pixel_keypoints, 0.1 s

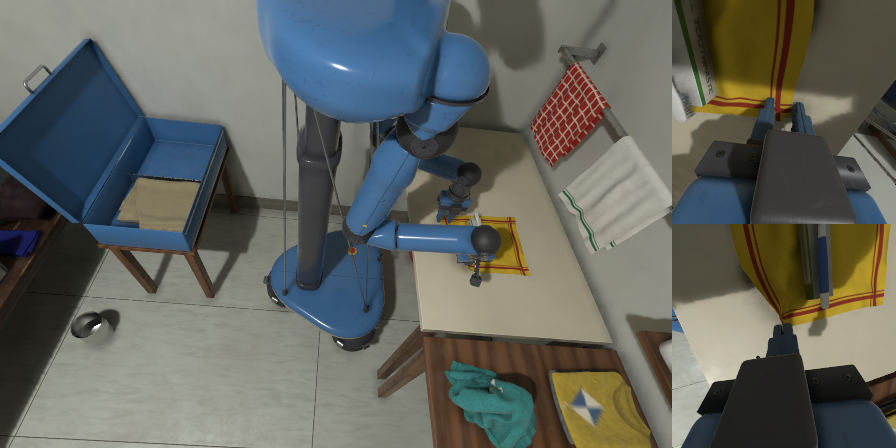R 412 112 1042, 18 32 93, 98 -7 -17, 2. L 390 -22 1200, -7 58 81, -100 -7 -3, 28. Base. Camera 1215, 10 -58 -81

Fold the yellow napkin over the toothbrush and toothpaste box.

R638538500628552499633552501 L619457501603489501613490500 B500500500
